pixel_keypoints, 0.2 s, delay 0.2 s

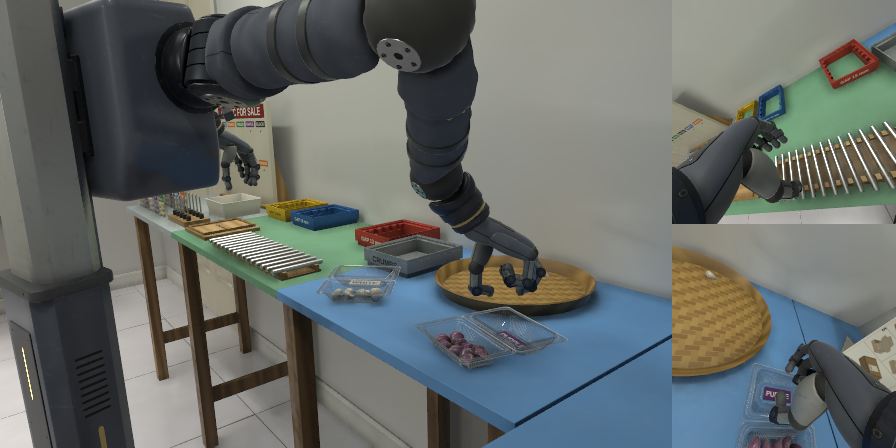R 255 112 785, 5 97 22, 100 -5 -1, 19, tips 17 24 106, 17 71 108, 7 44 74, -10 39 64, -22 39 59. L -235 -103 1291, 5 97 22, -65 20 -73, 60, tips 15 -10 124, 21 -84 125, 4 -84 125, -12 -85 122, -27 -87 109. Camera 352, -5 -97 -22

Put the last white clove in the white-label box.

R684474603670580601696579595t500500500i500500500m500500500r500501502l500500501 L400364500t500500500i500500500m500500500r500500500
